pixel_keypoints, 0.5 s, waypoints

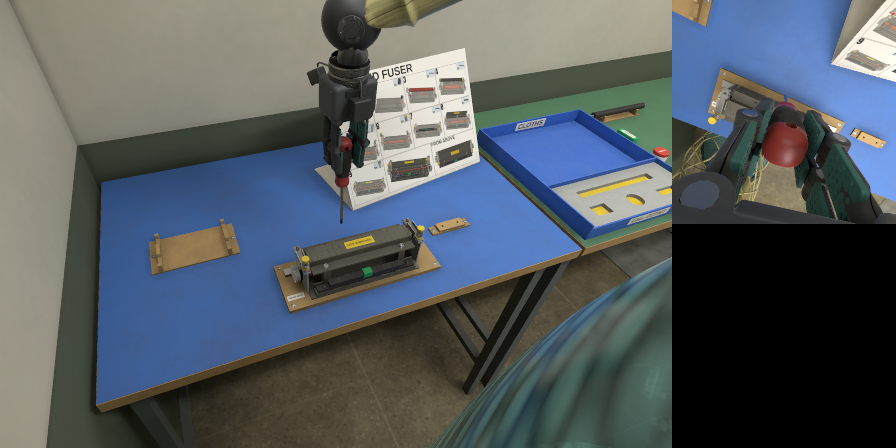R 14 -124 750, -4 72 70, 88 -31 37, 31. Base. Camera 671, 3 -72 -69

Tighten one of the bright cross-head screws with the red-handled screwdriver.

R587301440566405445584393447 B500500500
